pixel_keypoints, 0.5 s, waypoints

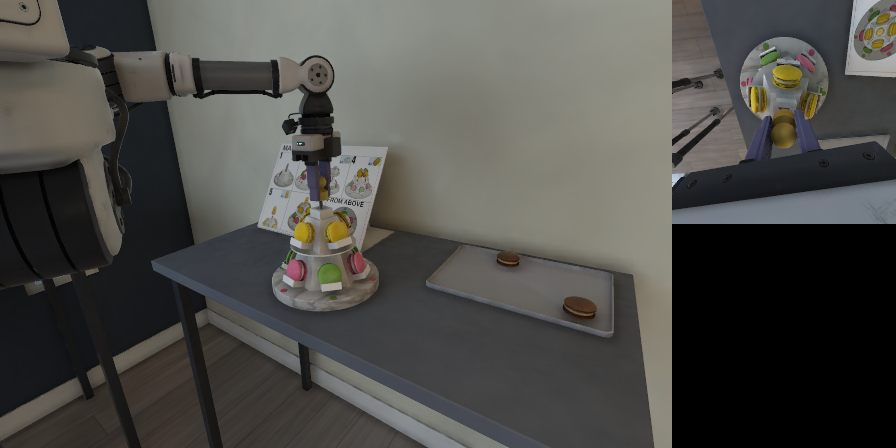R -33 -65 706, 4 94 33, 50 -31 81, 29. Base. Camera 1225, -5 -94 -32

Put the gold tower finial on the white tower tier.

R480369503481458520486455487 B500500500
